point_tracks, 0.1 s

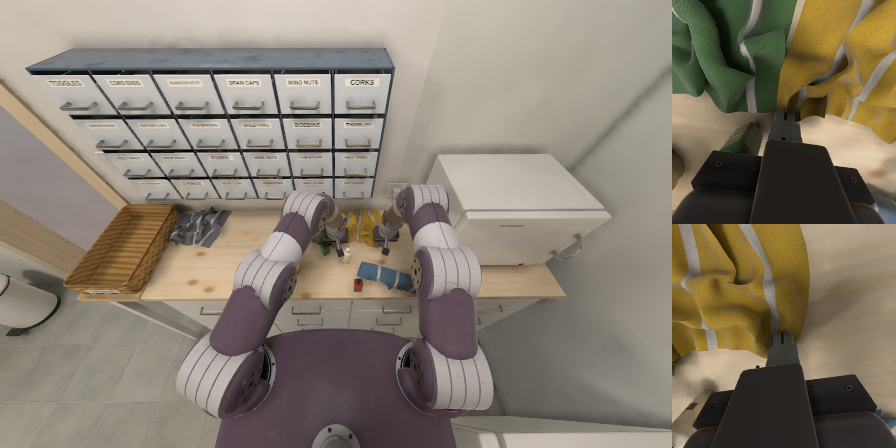R 195 82 970, 0 45 89, 100 0 0, 2. L 0 87 966, 0 45 89, 100 0 0, 2. Base. Head 0 52. Camera 827, 0 -62 -78
0: (385.8, 230.4, 0.862)
1: (377.6, 242.0, 0.970)
2: (382.6, 242.0, 0.970)
10: (334.9, 231.8, 0.858)
11: (337.6, 243.2, 0.966)
12: (332.4, 243.2, 0.966)
base: (0.000, 0.000, 0.000)
head: (-0.001, 0.899)

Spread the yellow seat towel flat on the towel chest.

0: (386.1, 230.1, 0.860)
1: (377.7, 241.7, 0.967)
2: (383.0, 241.7, 0.967)
10: (334.9, 231.6, 0.857)
11: (337.6, 243.2, 0.964)
12: (332.3, 243.2, 0.964)
head: (0.002, 0.899)
